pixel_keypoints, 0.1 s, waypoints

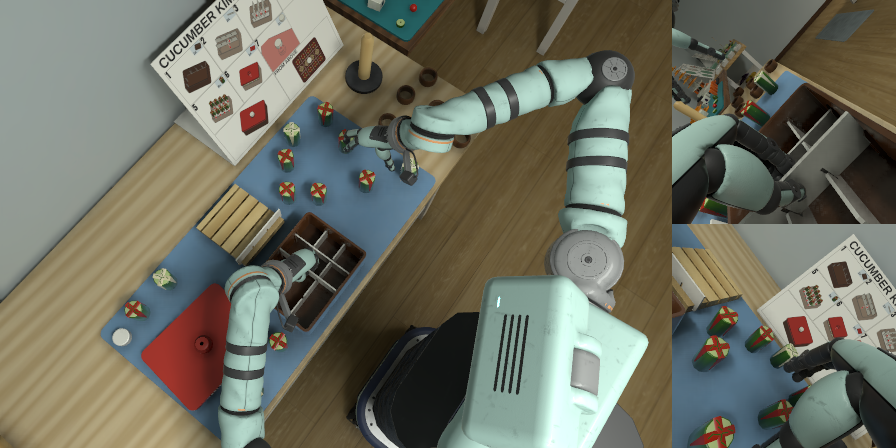R 66 -134 1037, -1 32 95, -89 -44 14, 81, tips 13 -10 103, 18 89 104, 3 90 105. L -57 94 1049, 7 25 97, -63 76 -15, 0, tips 12 -34 105, 18 -45 105, 3 -45 105. Base. Camera 1105, 1 -31 -95

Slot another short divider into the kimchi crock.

R537356500554415500510383500t500500500i500500500 L464556526t500491497i499505498m500504498 B500501500
